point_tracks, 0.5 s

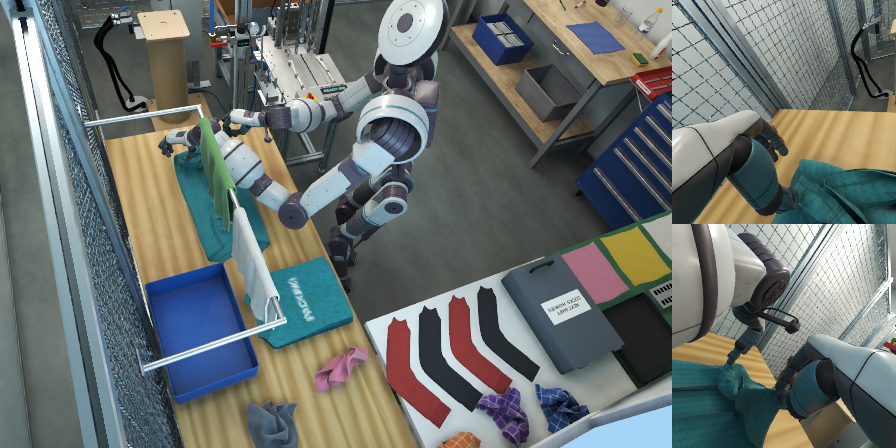R -436 -377 1973, -57 35 74, -78 -51 -36, 0, tips 23 52 152, 31 71 155, 6 66 153. L -641 -285 1960, -26 51 82, 94 33 9, 56, tips 21 -20 153, 30 -96 155, 5 -96 155. Base. Camera 1669, 19 -54 -82
0: (241.6, 116.4, 1.884)
1: (231.2, 132.8, 1.977)
2: (227.0, 129.9, 1.969)
3: (0.023, 0.052, 0.152)
4: (0.031, 0.071, 0.155)
5: (0.006, 0.066, 0.153)
10: (178.2, 133.7, 1.862)
11: (187.2, 156.4, 1.964)
12: (169.3, 149.9, 1.957)
13: (0.021, -0.020, 0.153)
14: (0.030, -0.096, 0.155)
15: (0.005, -0.096, 0.155)
base: (0.000, 0.000, 0.000)

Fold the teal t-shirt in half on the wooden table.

0: (241.6, 116.3, 1.884)
1: (231.2, 132.9, 1.976)
2: (227.0, 130.1, 1.969)
3: (0.025, 0.078, 0.140)
4: (0.029, 0.049, 0.146)
5: (0.006, 0.059, 0.149)
10: (177.9, 133.8, 1.865)
11: (187.7, 156.5, 1.966)
12: (169.7, 150.6, 1.960)
